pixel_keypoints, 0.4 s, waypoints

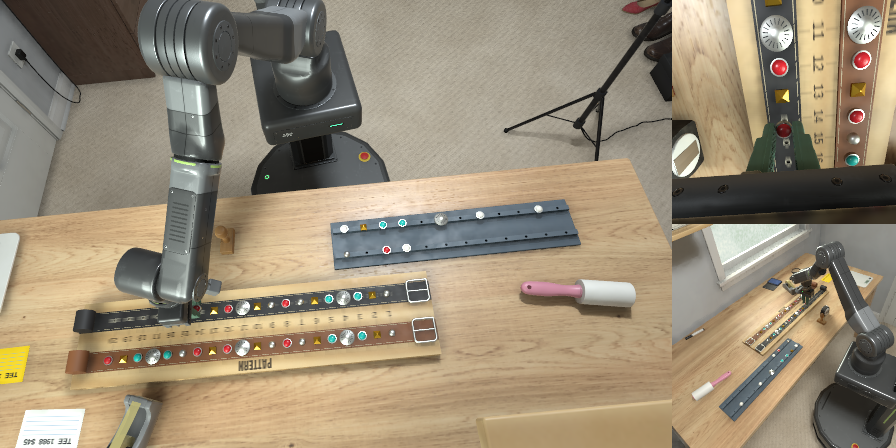R -300 178 893, 5 43 90, 9 90 -43, 17. Base. Camera 928, -5 -43 -90

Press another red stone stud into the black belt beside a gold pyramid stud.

R339602515361619509361632517 B500500500
